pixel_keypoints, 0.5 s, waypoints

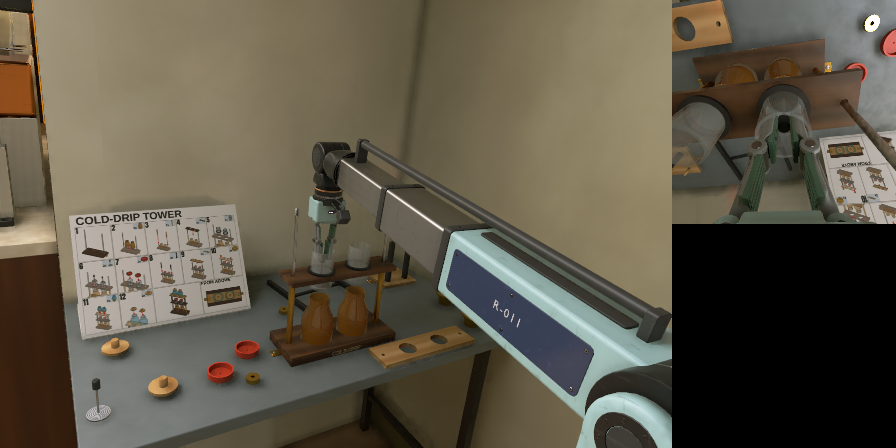R -30 68 1133, -9 94 32, -90 6 -43, 12. Camera 1433, 9 -95 -32

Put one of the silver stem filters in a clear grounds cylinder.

R491462497495534500477537494
